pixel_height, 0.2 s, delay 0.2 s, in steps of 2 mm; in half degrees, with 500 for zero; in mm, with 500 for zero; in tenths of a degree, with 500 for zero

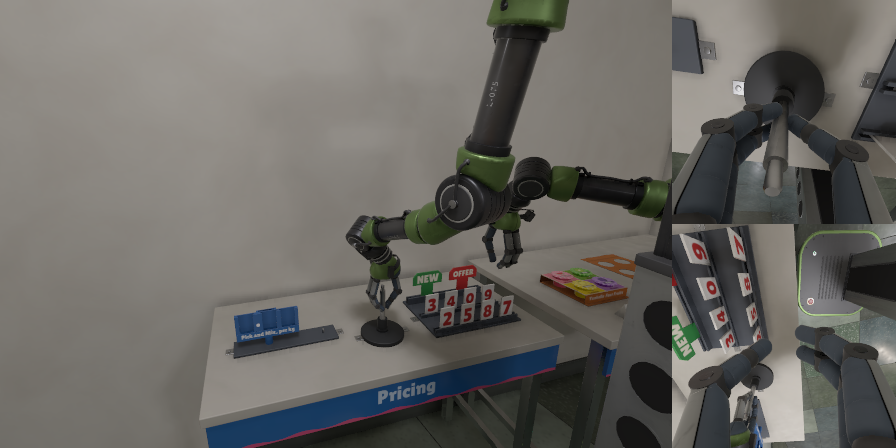R 419 343 824, 0 100 0, 26 0 -97, 23, tips 0 -21 145, 12 19 147, -12 19 147. L 125 498 881, -3 100 -1, 95 3 30, 4, tips 0 11 144, 12 -10 146, -12 -10 146. Base. Camera 1337, -1 27 96, 100 3 0

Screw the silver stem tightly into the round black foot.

R497259497500500500501t500500500i500500500m500500500 L382304419499629496496t500490496i500508497m500508497 B500500500
